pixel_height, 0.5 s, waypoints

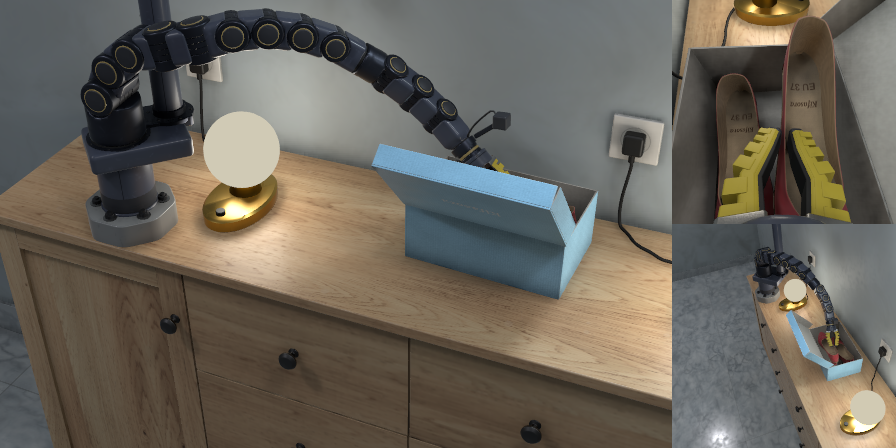R 253 934 1430, 61 63 -48, -63 2 -78, 3. Camera 1052, -2 57 82, 100 3 0

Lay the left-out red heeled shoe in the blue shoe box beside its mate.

R500229054500500500497
